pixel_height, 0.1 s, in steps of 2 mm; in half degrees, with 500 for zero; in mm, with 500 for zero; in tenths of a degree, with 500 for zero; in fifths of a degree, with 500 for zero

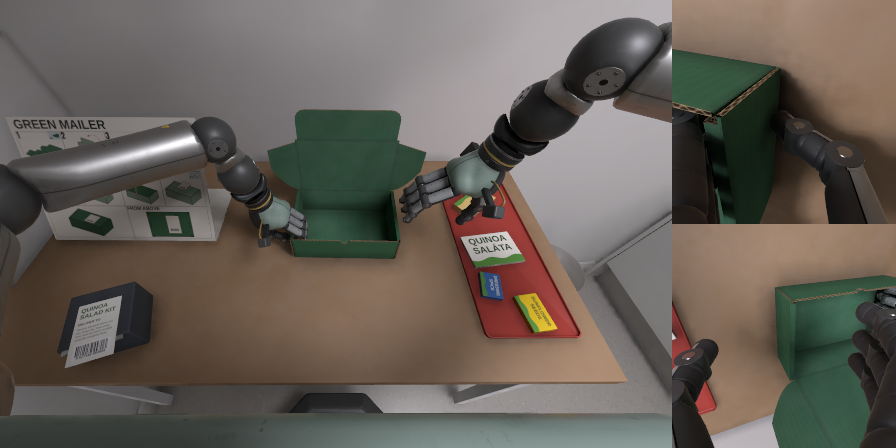R 196 419 352, -34 94 4, -94 -33 -5, 110, tips 0 -65 145, 23 63 147, 0 63 146, -23 63 147. L -118 582 401, 29 96 1, -96 29 2, 8, tips 0 -2 143, 23 -28 146, 0 -28 147, -23 -28 147. Base. Head 0 52. Camera 1406, 0 79 61, 100 0 0

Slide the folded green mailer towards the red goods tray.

R435212494500500500499t500500500i500500500m500499500r500499499 L289238412500500500509t500508500i500495500m500495500r500495500 B500500500
